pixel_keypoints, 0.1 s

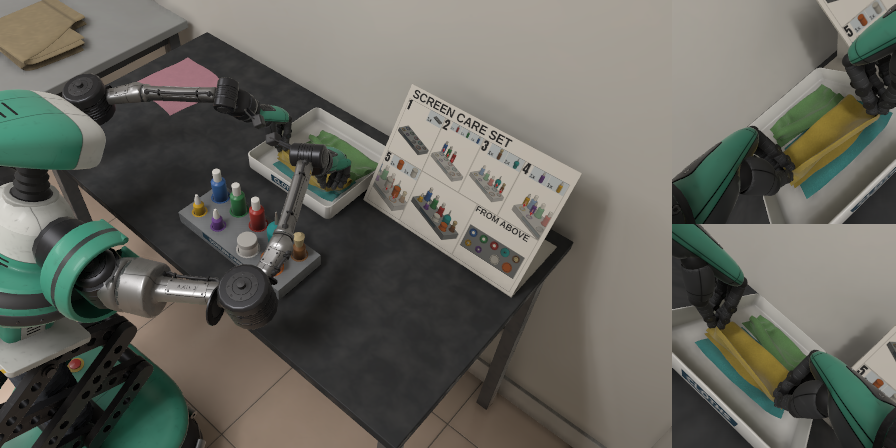R -28 -102 1519, -6 59 80, 51 -67 54, 0, tips 14 41 125, 21 49 125, 3 49 126, -12 47 122, -28 49 109. L -138 -196 1601, 8 69 72, -80 48 -36, 0, tips 15 -43 125, 23 -52 126, 4 -50 126, -13 -46 122, -28 -49 109. Base. Camera 1124, 1 -66 -75

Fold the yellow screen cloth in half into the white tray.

R491376494488431496493422496t502515495i499492497m501496498r500500500l500500500 L437316495442378496451370497t501488496i498511496m500505498r500500500l500500500 B500500500
